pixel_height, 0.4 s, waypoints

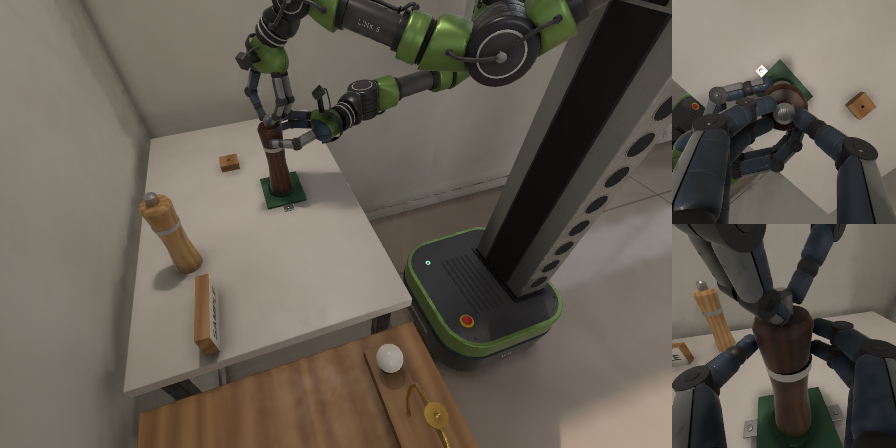R -151 399 655, -98 8 -20, -20 0 98, 48, tips 0 -33 146, 12 33 147, -12 32 147. L -157 352 658, -12 97 -20, -86 0 51, 17, tips 0 18 146, 12 -16 147, -12 -17 147. Base. Camera 564, -2 73 68, 100 3 0

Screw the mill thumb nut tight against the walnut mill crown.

R273133165500456500482t500528490i500476493m500479494 L269115211500584500483t500474487i500522490m500521491 B500500500
